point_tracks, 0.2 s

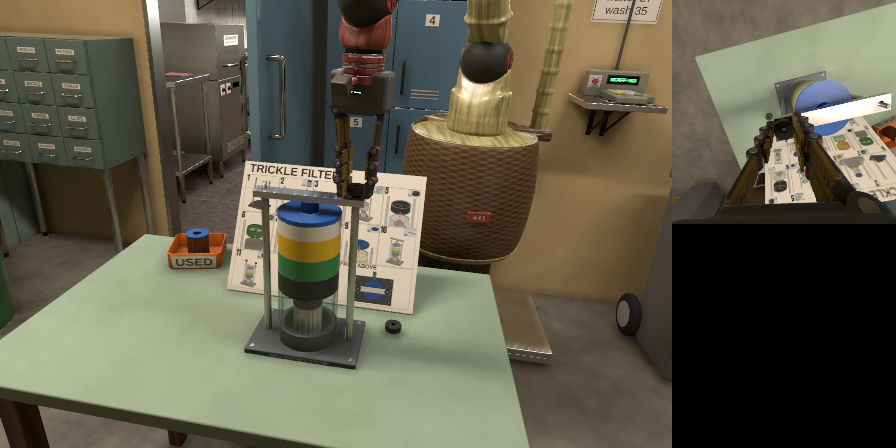R 34 -66 772, -4 92 40, -93 -18 32, 28. Camera 572, 4 -92 -40
0: (359.8, 109.4, 0.724)
1: (369.6, 185.2, 0.764)
2: (342.0, 180.9, 0.779)

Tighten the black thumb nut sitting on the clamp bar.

0: (360.1, 109.4, 0.724)
1: (373.1, 185.6, 0.763)
2: (338.6, 180.1, 0.782)
